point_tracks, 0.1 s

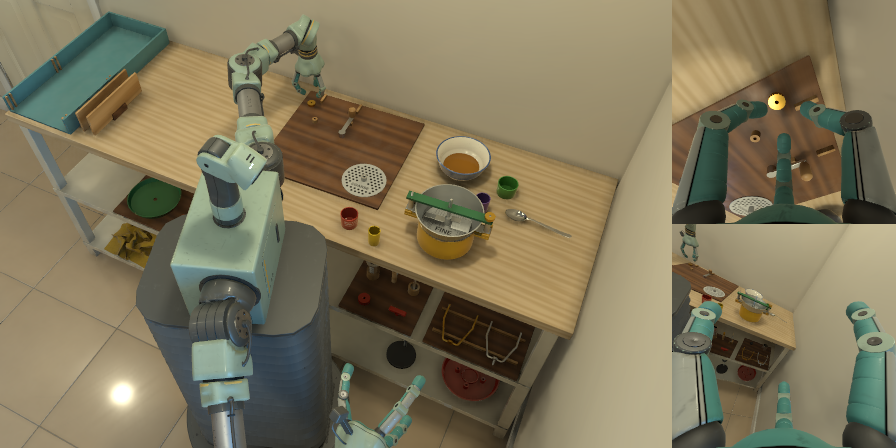R 93 290 1076, 48 -62 62, 88 39 -28, 142, tips 0 -82 147, 71 41 147, -71 41 147. L -78 -447 2076, 6 57 82, 34 -79 52, 44, tips 0 30 146, 26 -15 146, -26 -15 146. Base. Camera 1421, -2 -62 -78
0: (357.4, 451.1, 1.001)
1: (347.5, 370.3, 1.099)
2: (432.4, 414.1, 1.053)
3: (0.000, -0.082, 0.147)
4: (0.071, 0.041, 0.147)
5: (-0.071, 0.041, 0.147)
10: (308.1, 60.0, 1.977)
11: (315.0, 81.8, 2.092)
12: (308.1, 94.8, 2.059)
13: (0.000, 0.030, 0.146)
14: (0.026, -0.015, 0.146)
15: (-0.026, -0.015, 0.146)
base: (0.000, 0.000, 0.000)

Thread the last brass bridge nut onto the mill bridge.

0: (357.2, 451.1, 1.002)
1: (347.3, 370.3, 1.099)
2: (432.3, 414.1, 1.053)
10: (307.7, 59.5, 1.985)
11: (312.8, 83.3, 2.098)
12: (306.4, 95.4, 2.060)
13: (0.000, 0.029, 0.146)
14: (0.026, -0.016, 0.146)
15: (-0.027, -0.015, 0.147)
